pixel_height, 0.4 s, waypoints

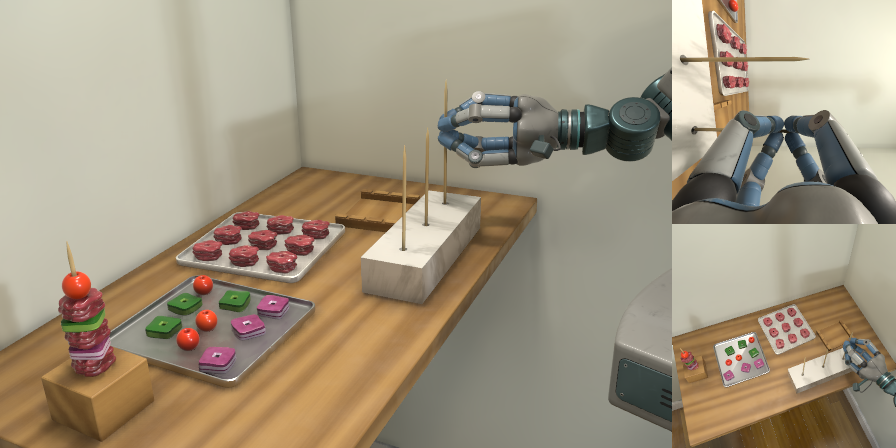R 159 327 1085, -97 2 23, 15 -71 69, 10, tips 0 -14 158, 14 0 157, 0 15 157, -14 0 158. Base. Camera 507, -2 40 92, 100 5 0

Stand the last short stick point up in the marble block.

R449148150500500500490t500503499i497500499m500497499r505500498 B500500500
